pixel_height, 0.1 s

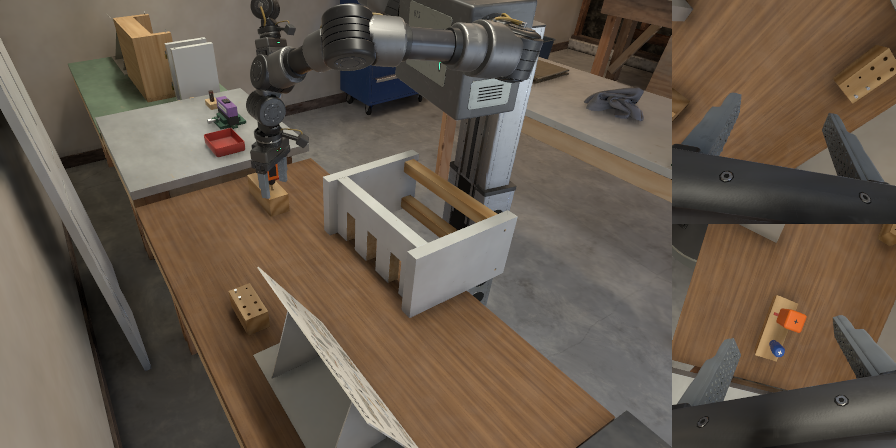R -184 508 1447, 13 93 -35, -41 -27 -87, 88. L -163 643 1055, 1 100 0, -41 0 -91, 77. Base. Camera 937, -1 59 81, 100 1 0

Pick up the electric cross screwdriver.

R276080430500500500500 L274185294500500500500 B500500492
